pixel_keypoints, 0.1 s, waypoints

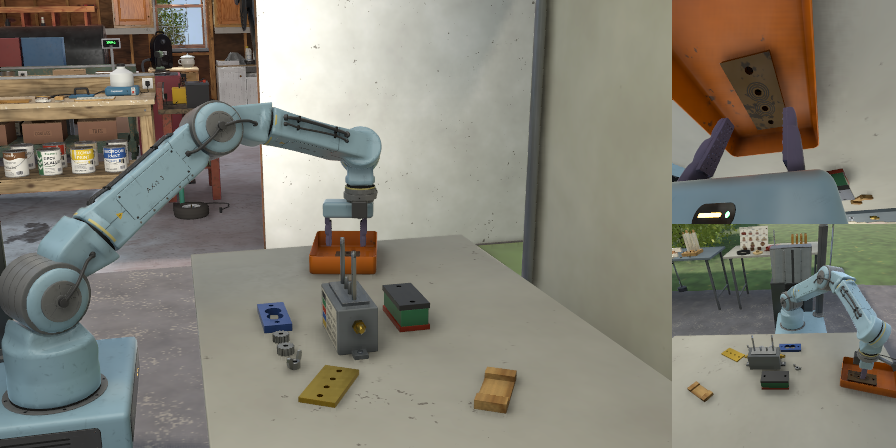R 52 35 1604, 1 96 26, 100 1 -7, 61. Camera 1292, -2 -97 -25

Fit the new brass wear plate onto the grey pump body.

R522401471501486471543486471
